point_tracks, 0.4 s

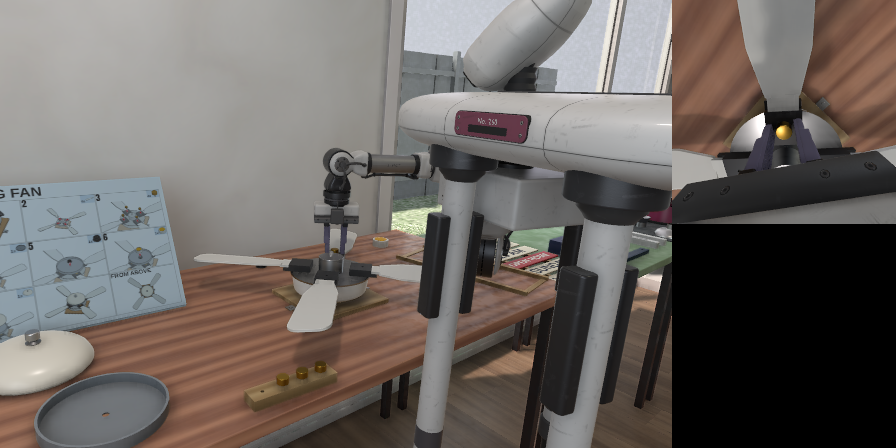R -3 64 1276, -4 96 26, 100 2 7, 28. Base. Camera 490, 4 -97 -25
0: (335.6, 202.3, 1.244)
1: (324.5, 247.5, 1.274)
2: (343.1, 247.8, 1.277)
base: (0.000, 0.000, 0.000)

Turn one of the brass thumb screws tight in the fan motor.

0: (335.4, 202.3, 1.244)
1: (325.2, 248.7, 1.264)
2: (341.5, 246.6, 1.287)
